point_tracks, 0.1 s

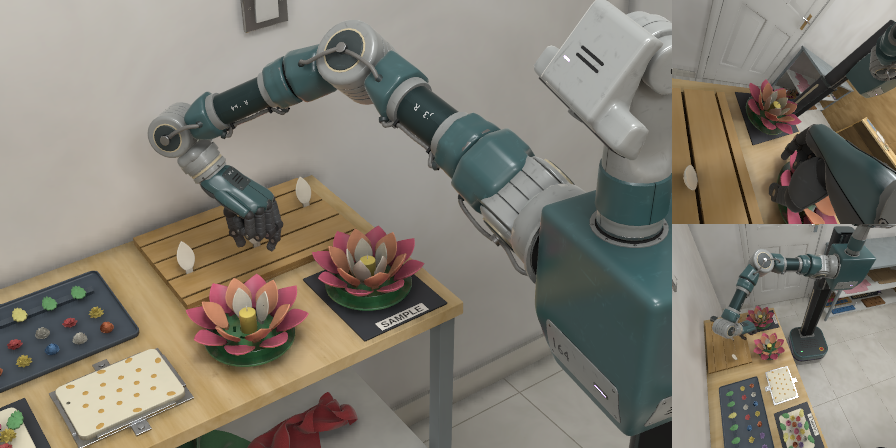R -129 28 1618, 7 86 51, 94 12 -33, 23, tips 15 21 124, 15 73 125, 6 44 74, -10 40 66, -21 39 59. Base. Camera 1035, -5 -82 -57
0: (246.5, 174.5, 1.557)
1: (242.8, 238.5, 1.625)
2: (266.8, 241.8, 1.611)
3: (0.015, 0.021, 0.124)
4: (0.015, 0.073, 0.125)
5: (0.006, 0.044, 0.074)
6: (-0.010, 0.040, 0.066)
7: (-0.021, 0.039, 0.059)
base: (0.000, 0.000, 0.000)

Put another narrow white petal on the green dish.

0: (248.5, 168.9, 1.571)
1: (245.7, 229.8, 1.646)
2: (263.4, 238.5, 1.620)
